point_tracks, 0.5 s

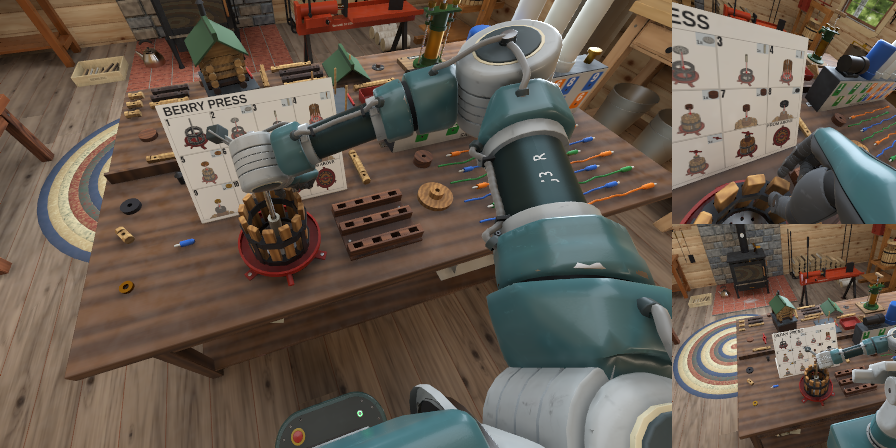R -108 -79 625, -20 46 87, 52 -70 49, 11, tips 15 29 124, 16 64 126, 7 46 66, -10 40 58, -22 41 52. Base. Camera 630, 0 -58 -82
0: (289.9, 150.9, 0.522)
1: (282.4, 192.0, 0.618)
2: (290.7, 183.2, 0.633)
3: (0.015, 0.029, 0.124)
4: (0.016, 0.064, 0.126)
5: (0.007, 0.046, 0.066)
6: (-0.010, 0.040, 0.058)
7: (-0.022, 0.041, 0.052)
base: (0.000, 0.000, 0.000)

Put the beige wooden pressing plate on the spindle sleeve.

0: (308.2, 129.1, 0.494)
1: (292.9, 179.3, 0.583)
2: (306.9, 163.3, 0.611)
3: (0.015, 0.012, 0.124)
4: (0.015, 0.082, 0.125)
5: (0.007, 0.043, 0.073)
6: (-0.010, 0.041, 0.065)
7: (-0.021, 0.039, 0.060)
